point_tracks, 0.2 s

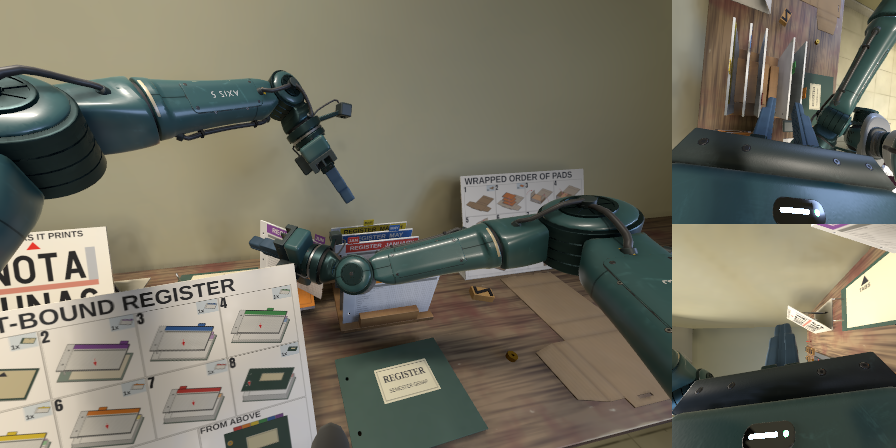R -156 38 444, -91 -22 35, 9 72 68, 0. L 21 -61 456, 55 77 32, 6 35 -94, 24. Base. Camera 493, 0 -84 -54
0: (309.1, 259.3, 0.401)
1: (254.8, 239.0, 0.437)
2: (258.1, 245.7, 0.451)
10: (310.7, 141.0, 0.418)
11: (346.6, 195.7, 0.436)
12: (344.4, 190.9, 0.476)
base: (0.000, 0.000, 0.000)

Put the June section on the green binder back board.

0: (302.4, 265.8, 0.406)
1: (249.4, 245.7, 0.442)
2: (252.8, 252.3, 0.456)
10: (313.0, 145.8, 0.426)
11: (348.3, 198.9, 0.447)
12: (345.8, 193.5, 0.487)
